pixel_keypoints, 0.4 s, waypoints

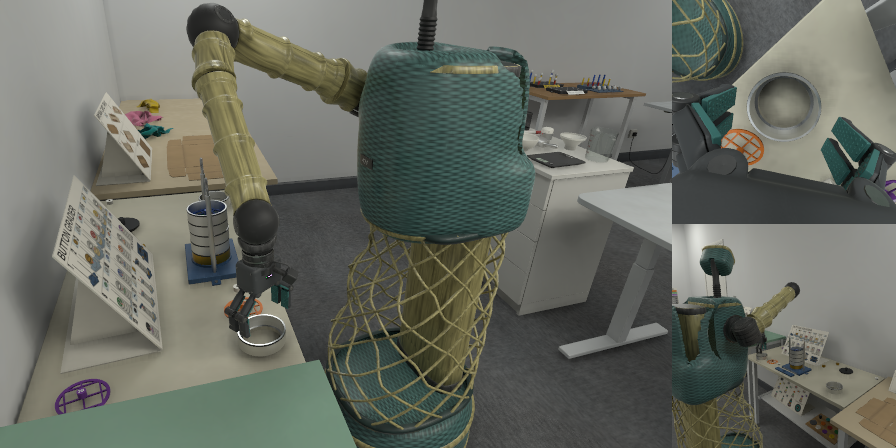R -161 202 990, -3 89 45, -59 35 -73, 112. Base. Camera 698, 4 -89 -45

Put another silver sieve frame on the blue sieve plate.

R424596522446641520403688522 B500500500
